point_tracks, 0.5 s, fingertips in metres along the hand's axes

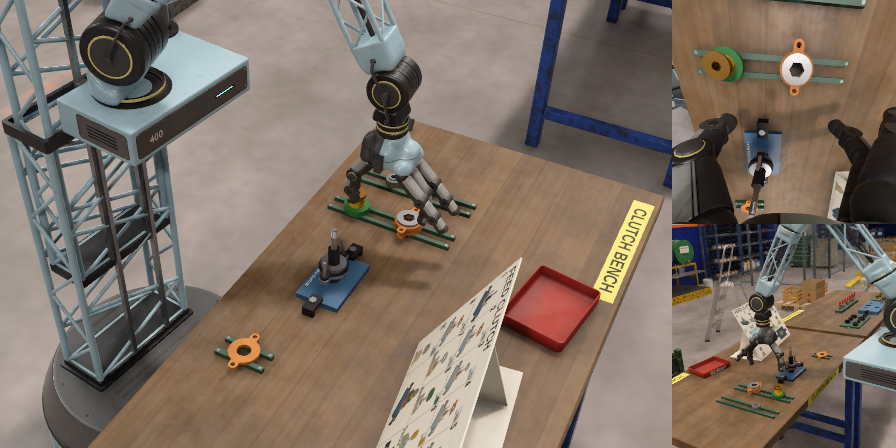R 104 -37 1821, 0 77 64, 89 29 -35, 127, tips 0 -77 176, 30 125 157, 0 73 178, -30 124 157. Base. Camera 1256, 1 -76 -65
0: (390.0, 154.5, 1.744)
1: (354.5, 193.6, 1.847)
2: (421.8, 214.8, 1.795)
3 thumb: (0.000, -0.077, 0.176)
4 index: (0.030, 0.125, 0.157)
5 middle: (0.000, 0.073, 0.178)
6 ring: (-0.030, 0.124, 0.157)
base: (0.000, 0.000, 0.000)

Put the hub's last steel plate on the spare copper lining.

0: (359.0, 169.9, 1.687)
1: (330.9, 211.2, 1.784)
2: (384.2, 229.4, 1.744)
3 thumb: (0.000, -0.064, 0.175)
4 index: (0.030, 0.124, 0.158)
5 middle: (0.000, 0.052, 0.178)
6 ring: (-0.030, 0.124, 0.158)
